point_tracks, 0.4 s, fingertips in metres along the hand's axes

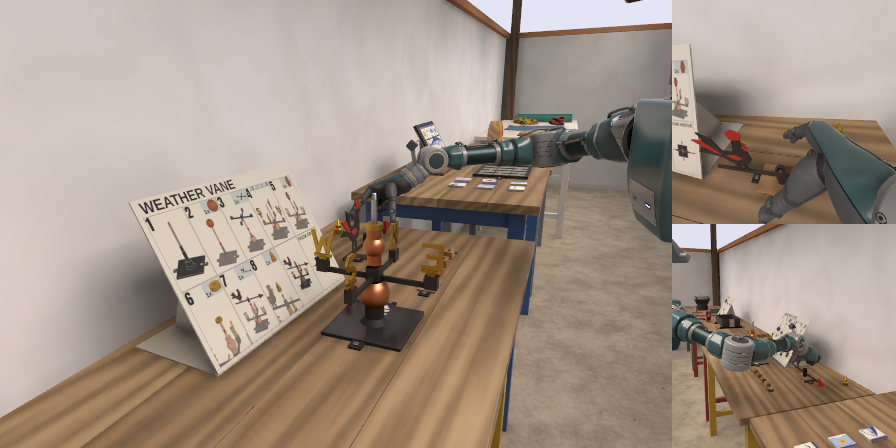R 97 -21 1239, -34 88 -34, -84 -13 52, 96, tips 15 -12 123, 23 104 125, 6 106 125, -10 40 66, -21 39 59. Base. Camera 429, -2 -96 -28
0: (385.7, 176.3, 1.279)
1: (391.9, 217.6, 1.209)
2: (352.8, 212.4, 1.269)
3 thumb: (0.015, -0.012, 0.123)
4 index: (0.023, 0.104, 0.125)
5 middle: (0.006, 0.106, 0.125)
6 ring: (-0.010, 0.040, 0.066)
7 little: (-0.021, 0.039, 0.059)
base: (0.000, 0.000, 0.000)

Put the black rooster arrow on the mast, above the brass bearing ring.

0: (386.1, 176.0, 1.278)
1: (392.2, 217.4, 1.208)
2: (353.1, 212.1, 1.268)
4 index: (0.024, 0.106, 0.125)
5 middle: (0.007, 0.106, 0.125)
6 ring: (-0.010, 0.041, 0.066)
base: (0.008, -0.013, 0.023)
